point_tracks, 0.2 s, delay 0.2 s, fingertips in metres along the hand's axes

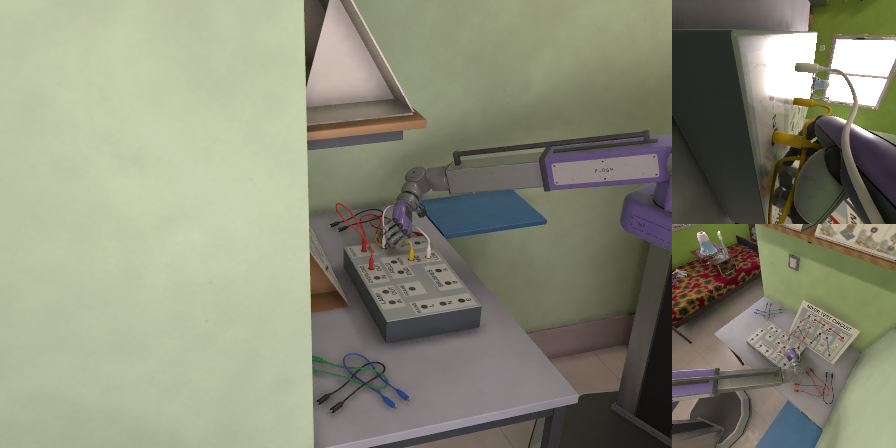R 129 62 2131, -76 65 8, 28 44 -85, 0, tips 15 38 104, 19 57 103, 7 32 70, -8 29 64, -17 32 56. Base. Camera 1928, 0 -88 -47
0: (413.4, 217.4, 2.121)
1: (379.5, 243.3, 2.140)
2: (381.9, 246.6, 2.123)
3 thumb: (0.015, 0.038, 0.104)
4 index: (0.019, 0.057, 0.103)
5 middle: (0.007, 0.032, 0.070)
6 ring: (-0.008, 0.029, 0.064)
7 little: (-0.017, 0.032, 0.056)
base: (0.000, 0.000, 0.000)

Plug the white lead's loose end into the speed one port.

0: (413.2, 216.3, 2.120)
1: (379.3, 242.2, 2.138)
2: (381.7, 245.5, 2.121)
3 thumb: (0.020, 0.056, 0.092)
4 index: (0.023, 0.040, 0.091)
5 middle: (0.007, 0.032, 0.071)
6 ring: (-0.008, 0.029, 0.063)
7 little: (-0.017, 0.032, 0.057)
